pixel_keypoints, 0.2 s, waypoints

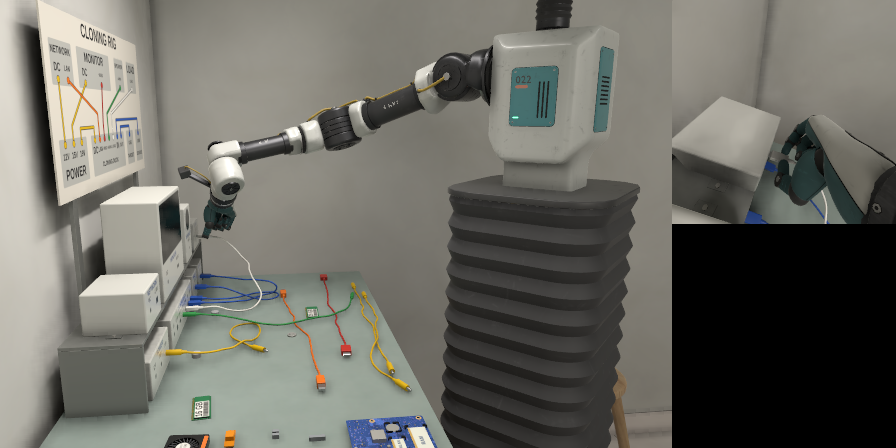R -342 36 1409, -35 91 23, -3 -25 97, 2, tips 16 34 107, 18 57 110, 7 45 63, -10 42 56, -21 42 51. Base. Camera 470, 0 -98 -21

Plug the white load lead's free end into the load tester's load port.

R381456499367520503368517497t505523484i507472476m500500500r500500501l500500500 B500500500
